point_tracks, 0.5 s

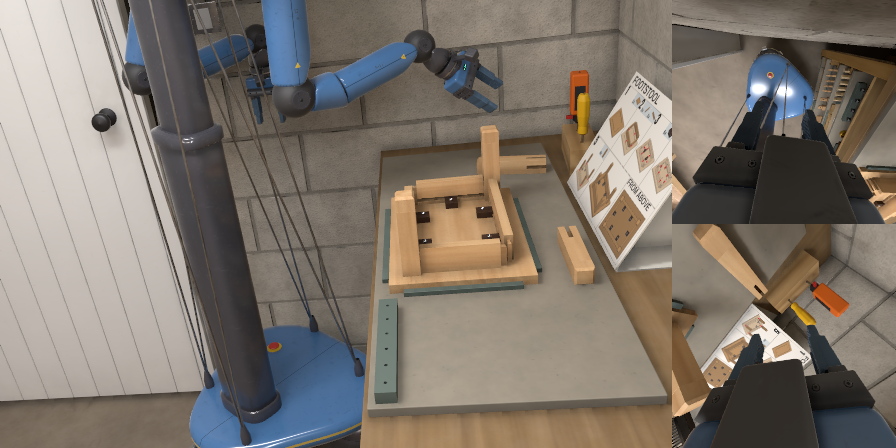R 378 -310 1687, 84 44 32, 29 -85 44, 64. L -182 -298 1972, 13 89 44, 97 -3 -23, 56. Base. Camera 753, -13 -89 -44
0: (453.0, 68.5, 1.648)
1: (488.7, 107.7, 1.668)
2: (495.2, 80.9, 1.705)
10: (262.8, 75.4, 1.919)
11: (283.4, 116.3, 1.963)
12: (257.5, 118.1, 1.981)
base: (0.000, 0.000, 0.000)

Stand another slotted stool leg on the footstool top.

0: (448.9, 111.7, 1.753)
1: (492.7, 136.9, 1.717)
2: (494.0, 123.2, 1.786)
10: (262.8, 75.4, 1.919)
11: (283.4, 116.3, 1.963)
12: (257.5, 118.1, 1.980)
